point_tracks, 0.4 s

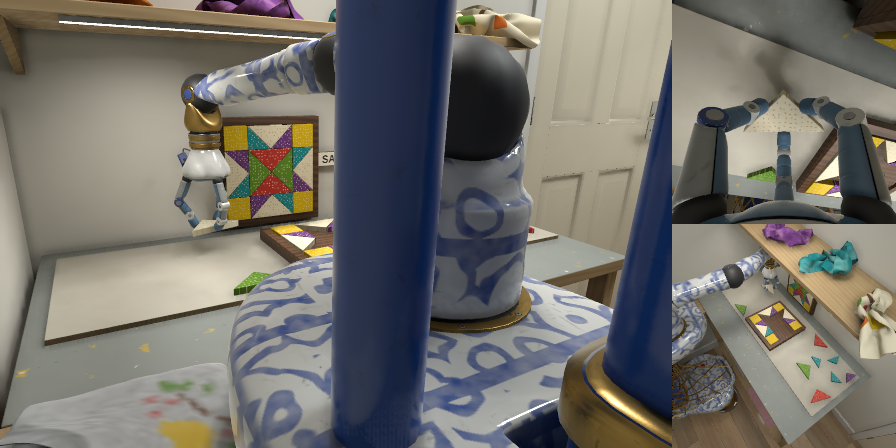R -261 -8 935, -2 95 30, 96 -7 27, 42, tips 0 -29 146, 24 14 147, -26 15 146. Base. Camera 339, 2 -96 -29
0: (205.0, 161.6, 0.899)
1: (193.2, 220.3, 0.926)
2: (224.2, 218.4, 0.943)
3: (0.000, -0.029, 0.146)
4: (0.024, 0.014, 0.147)
5: (-0.026, 0.015, 0.146)
base: (0.000, 0.000, 0.000)

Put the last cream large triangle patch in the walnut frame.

0: (263.3, 159.8, 0.917)
1: (255.3, 218.6, 0.938)
2: (274.4, 214.7, 0.968)
3: (0.000, -0.024, 0.145)
4: (0.019, 0.012, 0.145)
5: (-0.020, 0.011, 0.145)
